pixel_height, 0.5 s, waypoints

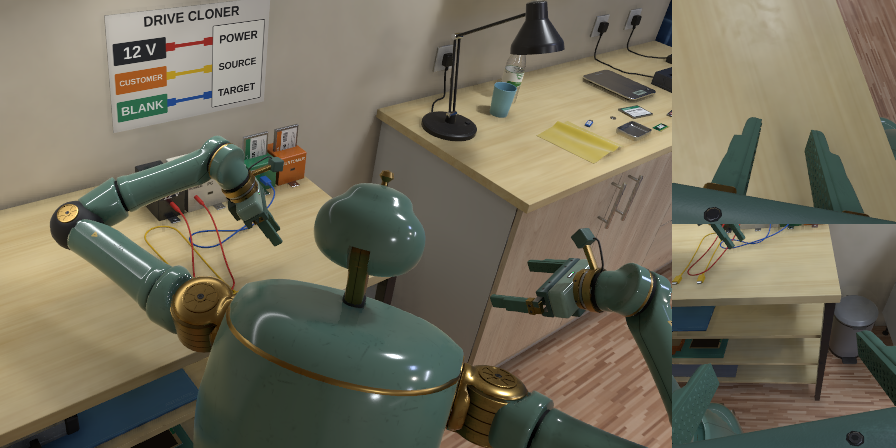R 396 715 904, -60 50 63, 67 -11 73, 110. L -30 850 1168, 55 83 8, 17 -2 -99, 36. Base. Camera 938, 7 57 82, 99 -12 0

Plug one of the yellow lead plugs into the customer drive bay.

R517282222 L256252080500568499500 B500500500
